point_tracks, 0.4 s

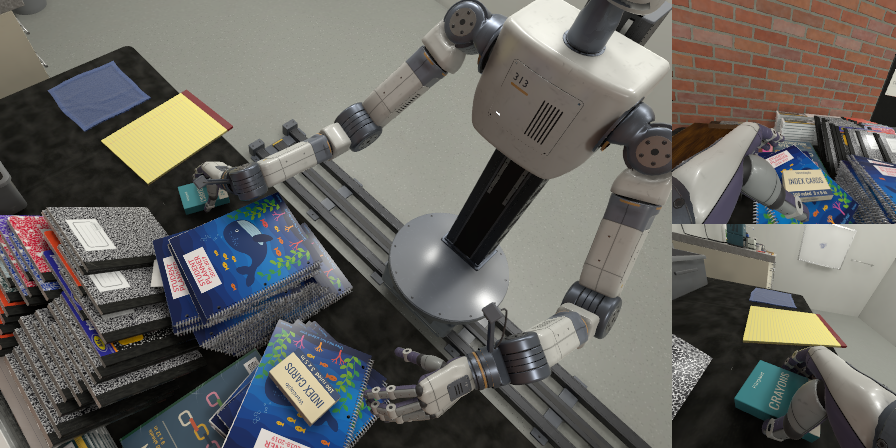R -348 -81 1208, -51 53 68, -39 -85 37, 73, tips 15 1 124, 21 89 125, 4 89 125, -12 87 122, -27 94 108. L 88 256 788, -79 2 61, 53 -46 71, 96, tips 15 9 124, 21 -102 125, 4 -102 125, -13 -103 122, -28 -100 105. Base. Camera 1030, 8 -52 -85
0: (217.1, 163.8, 1.126)
1: (206.9, 206.8, 1.191)
2: (196.9, 177.6, 1.225)
3: (0.015, 0.001, 0.124)
4: (0.021, 0.089, 0.125)
5: (0.004, 0.089, 0.125)
6: (-0.012, 0.087, 0.122)
7: (-0.027, 0.094, 0.108)
10: (453.4, 386.6, 0.715)
11: (401.1, 350.8, 0.829)
12: (370.4, 397.9, 0.747)
13: (0.015, 0.009, 0.124)
14: (0.021, -0.102, 0.125)
15: (0.004, -0.102, 0.125)
16: (-0.013, -0.103, 0.122)
17: (-0.028, -0.100, 0.105)
base: (0.000, 0.000, 0.000)

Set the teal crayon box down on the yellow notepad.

0: (217.2, 164.2, 1.126)
1: (205.9, 204.2, 1.194)
2: (198.0, 181.0, 1.222)
3: (0.016, 0.026, 0.123)
4: (0.021, 0.079, 0.125)
5: (0.004, 0.082, 0.124)
6: (-0.012, 0.083, 0.122)
7: (-0.027, 0.090, 0.109)
10: (453.1, 387.1, 0.715)
11: (400.9, 351.1, 0.830)
12: (370.1, 398.3, 0.747)
15: (0.004, -0.103, 0.125)
17: (-0.028, -0.101, 0.104)
